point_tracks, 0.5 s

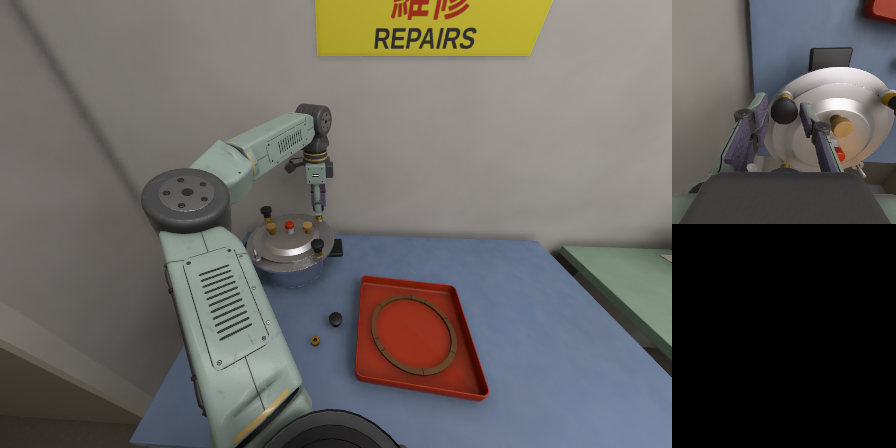R -54 -57 692, 0 79 61, 2 61 -79, 41. Base. Camera 560, 0 -79 -61
0: (315.3, 167.9, 0.618)
1: (317.8, 199.3, 0.716)
2: (317.0, 210.1, 0.668)
base: (0.000, 0.000, 0.000)

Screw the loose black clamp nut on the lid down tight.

0: (315.3, 167.9, 0.618)
1: (317.7, 200.9, 0.708)
2: (317.1, 208.3, 0.675)
